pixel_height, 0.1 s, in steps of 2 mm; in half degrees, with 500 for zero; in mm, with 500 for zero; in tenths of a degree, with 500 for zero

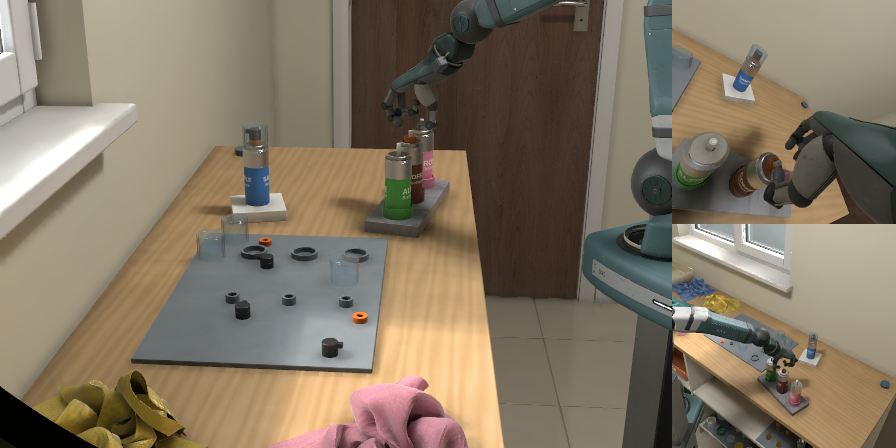R 134 451 1676, 0 100 0, -76 0 64, 20, tips 17 23 107, 17 72 107, 6 44 70. Base. Camera 1411, 0 35 94, 100 1 0

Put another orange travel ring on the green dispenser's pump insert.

R400126486500492499499t500499500i500500500m500500504 B500500500
